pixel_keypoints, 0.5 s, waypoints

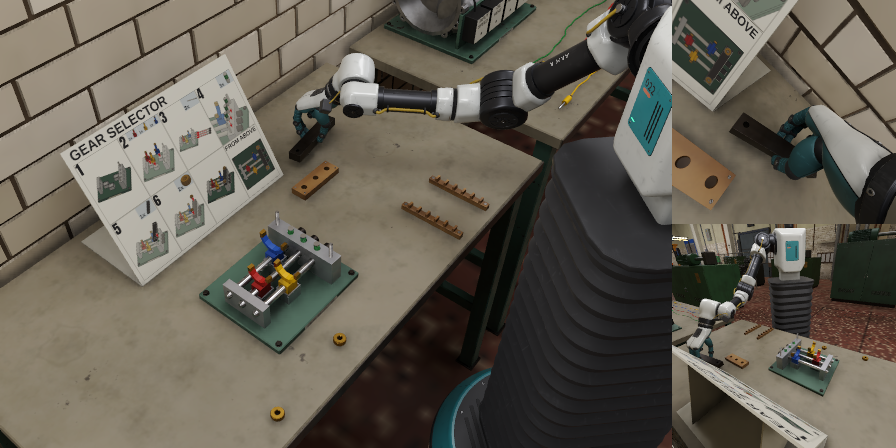R -56 -211 1681, -1 69 72, -87 -36 33, 25, tips 15 26 124, 23 66 126, 7 66 126, -10 39 60, -21 40 54. Base. Camera 1954, 1 -69 -72

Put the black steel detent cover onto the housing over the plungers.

R472325425480392433466391425t502520494i499489497m499489496r500501498l500501498 B500500500
